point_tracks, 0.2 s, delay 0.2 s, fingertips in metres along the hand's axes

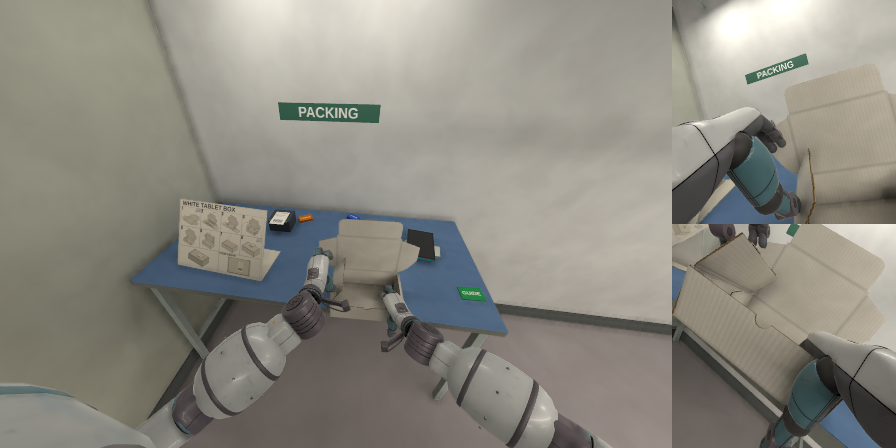R 189 333 843, -5 52 85, -11 -85 52, 119, tips 21 -14 151, 29 126 155, 6 130 154. L -19 166 782, 27 26 93, 19 93 -32, 83, tips 19 -6 153, 30 -109 155, 6 -110 154. Base. Head 17 36. Camera 1551, 0 -81 -58
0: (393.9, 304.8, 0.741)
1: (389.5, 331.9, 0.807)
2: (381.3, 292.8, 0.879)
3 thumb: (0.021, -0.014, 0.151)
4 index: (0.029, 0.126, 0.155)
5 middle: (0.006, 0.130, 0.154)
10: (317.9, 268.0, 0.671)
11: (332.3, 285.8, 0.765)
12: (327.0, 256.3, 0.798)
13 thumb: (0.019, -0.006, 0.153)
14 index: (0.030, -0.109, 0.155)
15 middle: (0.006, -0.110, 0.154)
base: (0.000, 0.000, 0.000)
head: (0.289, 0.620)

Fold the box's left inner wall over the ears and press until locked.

0: (393.4, 306.0, 0.750)
1: (389.3, 332.6, 0.813)
2: (381.5, 297.5, 0.884)
4 index: (0.031, 0.113, 0.158)
5 middle: (0.005, 0.122, 0.156)
10: (325.4, 272.1, 0.709)
11: (343.3, 290.6, 0.790)
12: (332.4, 264.8, 0.838)
13 thumb: (0.024, -0.007, 0.153)
14 index: (0.029, -0.109, 0.155)
